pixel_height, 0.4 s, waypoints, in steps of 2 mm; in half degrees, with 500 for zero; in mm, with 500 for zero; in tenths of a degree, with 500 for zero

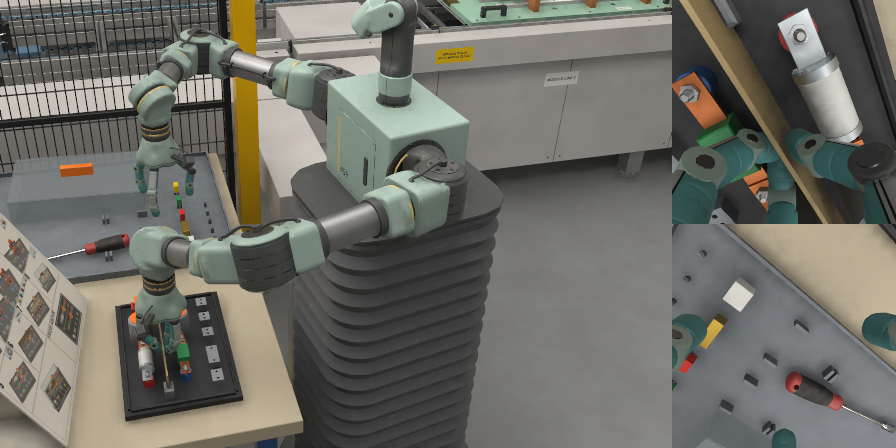R -359 978 1563, 0 100 0, -90 0 -43, 103, tips 0 -59 146, 52 30 147, -52 30 147. L -309 1112 1221, -3 100 0, -95 -3 -32, 0, tips 0 8 147, 5 -4 146, -5 -5 146. Base. Camera 2027, 1 56 83, 100 -3 0

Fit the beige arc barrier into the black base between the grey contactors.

R162195525499500500509t500493502i506503501m494503501 L163346456500501498527t500476485i472518476m526516477 B500500500
